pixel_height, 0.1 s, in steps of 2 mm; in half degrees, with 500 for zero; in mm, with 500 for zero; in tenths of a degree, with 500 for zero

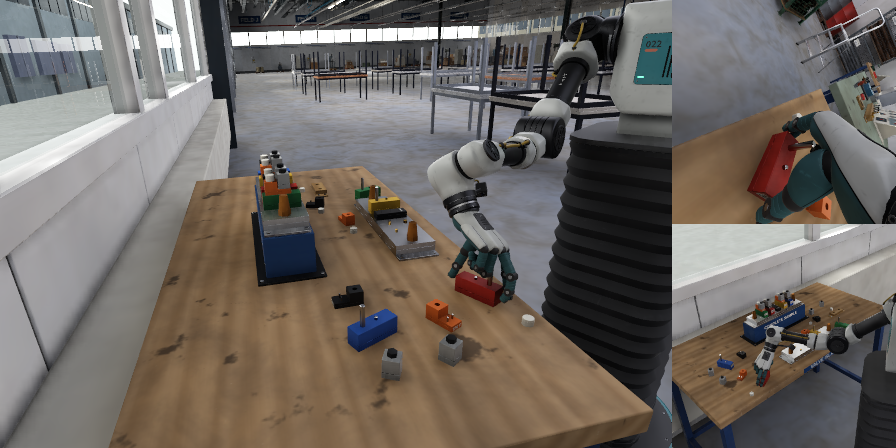R 263 419 708, -19 97 -15, 65 1 -76, 96, tips 15 -12 123, 24 105 125, 7 105 126, -10 40 66, -22 39 59. Base. Camera 1327, -1 37 93, 100 4 0

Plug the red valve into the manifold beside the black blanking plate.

R478282454500500500482t500514502i499488501m500489500r500500500l500500499 B500500500
